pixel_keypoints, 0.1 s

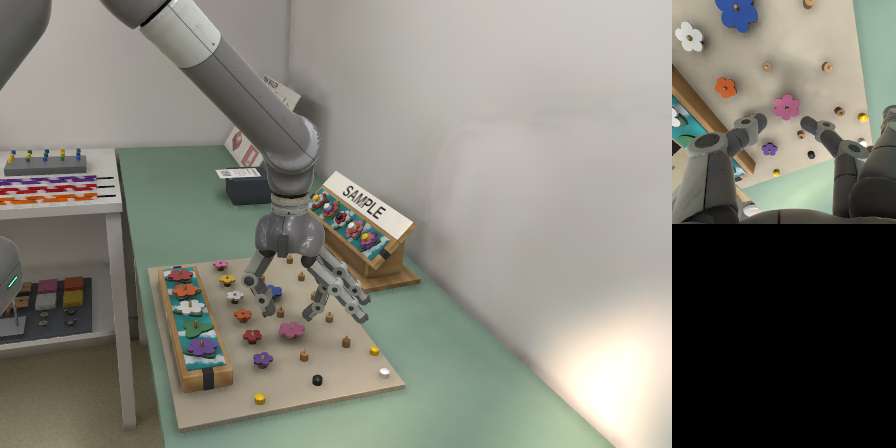R -80 140 1001, -4 93 37, 99 8 -10, 45, tips 0 -35 176, 30 124 157, 0 33 178, -30 124 157. Base. Camera 585, 7 -92 -38

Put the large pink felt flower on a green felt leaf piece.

R456529506439623507473627507t500500500i500500500m500499500r500500500 B500500500
